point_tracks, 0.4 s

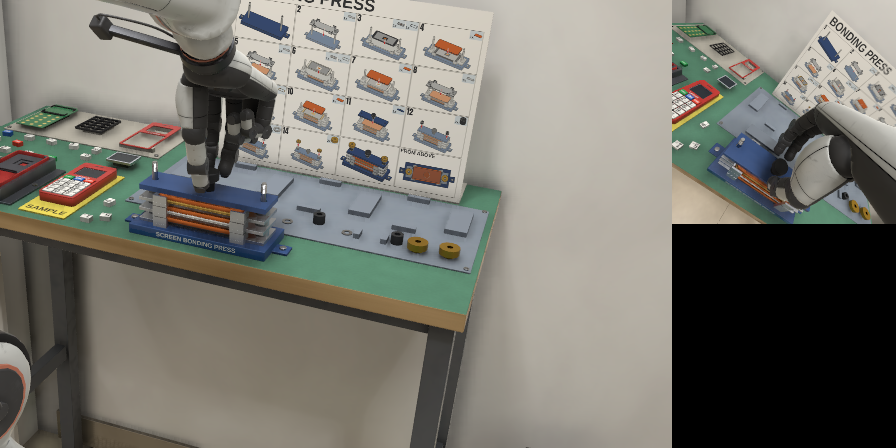R -171 -74 1114, -10 89 44, 22 -41 88, 37, tips 21 37 177, 34 95 178, 9 95 178, -14 57 89, -31 56 80. Base. Camera 523, 9 -90 -43
0: (211.5, 82.1, 1.061)
1: (200.7, 175.6, 1.088)
2: (215.8, 160.6, 1.139)
3: (0.021, 0.037, 0.177)
4: (0.034, 0.095, 0.178)
5: (0.009, 0.095, 0.178)
6: (-0.014, 0.057, 0.089)
7: (-0.031, 0.056, 0.080)
base: (0.000, 0.000, 0.000)

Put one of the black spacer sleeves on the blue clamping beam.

0: (225.9, 60.0, 1.055)
1: (213.2, 154.1, 1.084)
2: (231.0, 140.8, 1.133)
5: (0.009, 0.096, 0.178)
6: (-0.014, 0.058, 0.093)
7: (-0.030, 0.056, 0.083)
